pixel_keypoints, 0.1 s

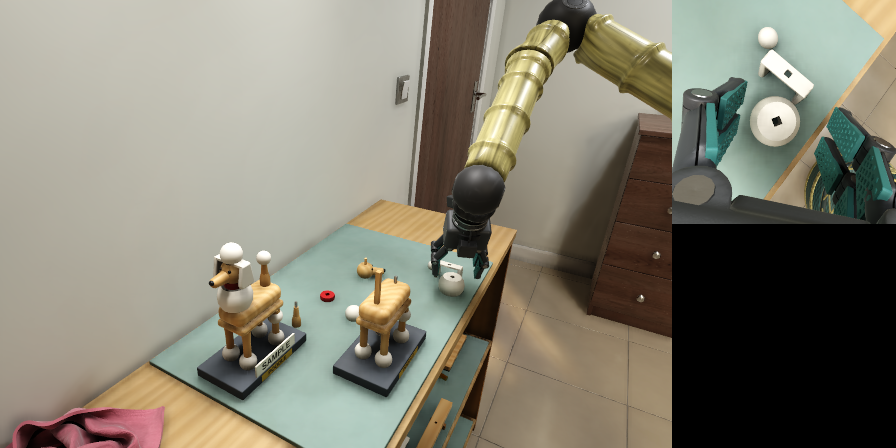R 256 85 951, 5 62 78, 99 6 -11, 74. Camera 549, 2 -91 -42

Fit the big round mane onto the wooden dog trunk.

R627513507
